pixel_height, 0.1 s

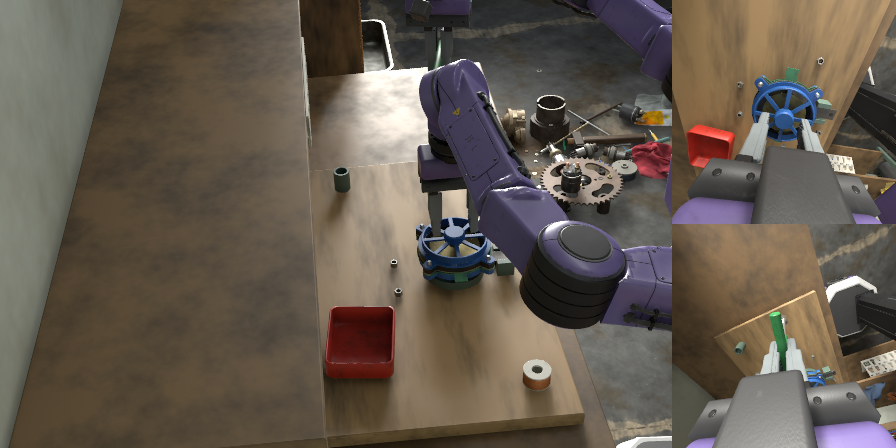R 106 767 1364, 0 100 0, 98 0 -18, 11. L 105 871 1093, 0 100 0, 100 0 5, 42. Base. Camera 982, -5 62 78, 100 7 0

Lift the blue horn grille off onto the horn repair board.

R438061216500500500489 L453228098 B500500500
